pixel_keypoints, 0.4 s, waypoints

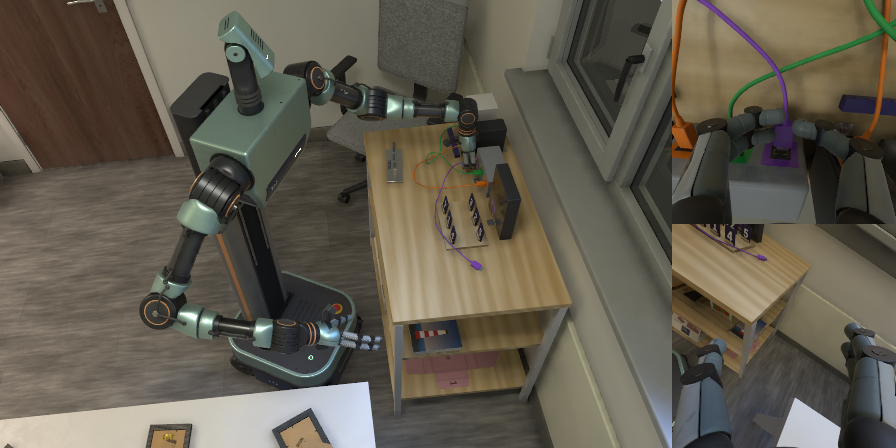R 70 291 1590, 85 4 52, 49 32 -81, 126, tips 0 -75 146, 12 74 147, -12 74 147. L 470 -220 2099, 15 65 75, -10 -74 66, 11, tips 0 17 130, 12 -7 131, -12 -15 131. Base. Camera 1558, -8 -63 -77

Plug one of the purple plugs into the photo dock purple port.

R487661500 L633370499631405497632410501t500484490i500513493m500514493 B500500500
